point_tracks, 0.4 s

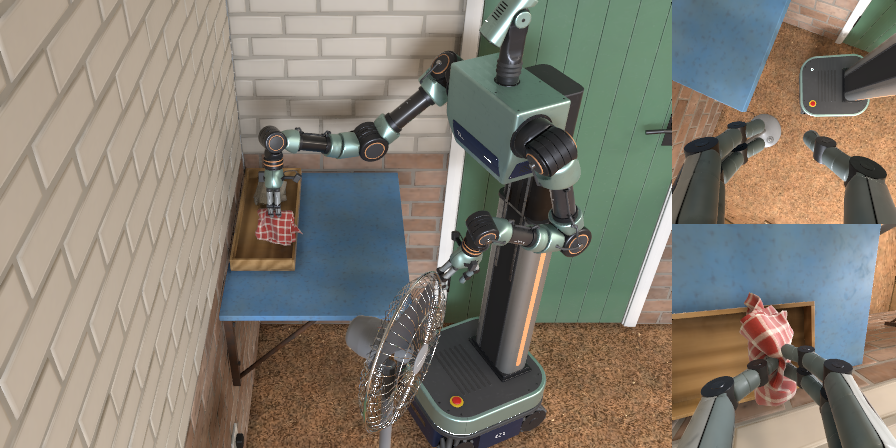R -186 -37 2193, 0 90 43, -4 43 -90, 1, tips 0 -14 145, 12 5 146, -12 4 147. L 331 159 2000, -19 63 75, 93 -13 34, 42, tips 0 30 146, 12 -29 146, -12 -29 147. Base. Camera 2322, -1 -78 -63
0: (273.0, 174.8, 2.142)
1: (274.9, 209.8, 2.202)
2: (274.1, 212.5, 2.183)
3: (0.000, -0.014, 0.145)
4: (0.012, 0.005, 0.146)
5: (-0.012, 0.004, 0.147)
10: (466.7, 254.0, 1.910)
11: (462.2, 277.9, 2.011)
12: (443.0, 281.2, 1.990)
13: (0.000, 0.030, 0.146)
14: (0.012, -0.029, 0.146)
15: (-0.012, -0.029, 0.147)
base: (0.000, 0.000, 0.000)

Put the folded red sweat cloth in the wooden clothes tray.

0: (260.9, 182.6, 2.169)
1: (262.5, 219.2, 2.215)
2: (261.8, 221.1, 2.196)
3: (0.000, -0.003, 0.141)
4: (0.012, -0.003, 0.143)
5: (-0.012, -0.005, 0.143)
10: (466.7, 254.0, 1.910)
11: (462.3, 277.9, 2.011)
12: (442.9, 281.3, 1.990)
13: (0.000, 0.030, 0.145)
